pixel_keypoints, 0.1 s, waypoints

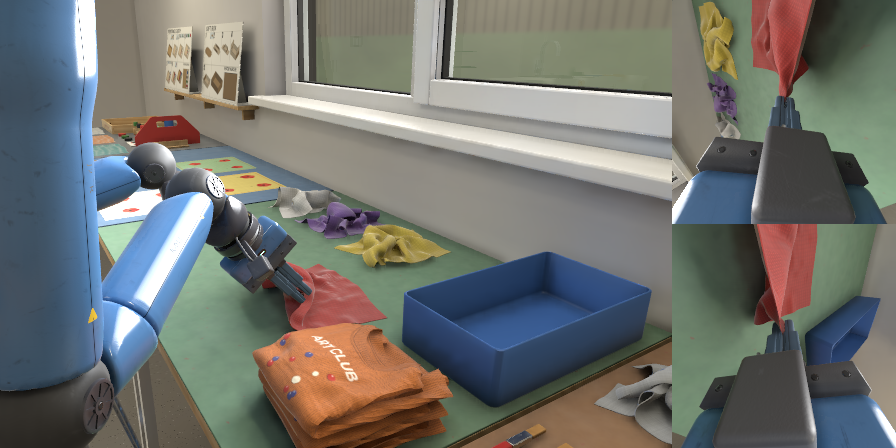R -57 101 814, 56 61 57, 64 -75 18, 5. L -174 42 989, 55 60 57, -64 75 -17, 2. Base. Camera 1209, 0 -95 -32

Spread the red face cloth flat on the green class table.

R404540499451616500459602499 L351488498397548500402536498 B500500500
